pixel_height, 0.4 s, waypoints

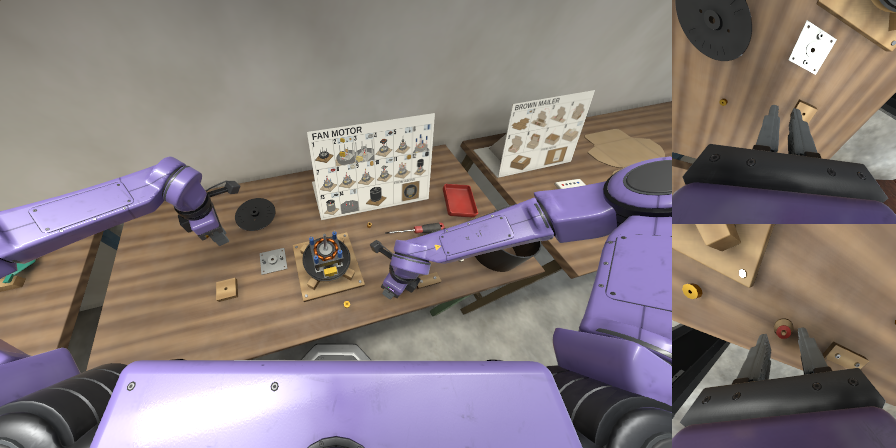R 162 666 210, 0 100 0, 61 0 80, 40. L -305 541 307, 0 100 0, 50 0 -87, 17. Base. Head 0 57. Camera 713, 0 84 54, 100 0 0

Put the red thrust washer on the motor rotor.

R389288027 L220235172500500500500 B500500500 E500499
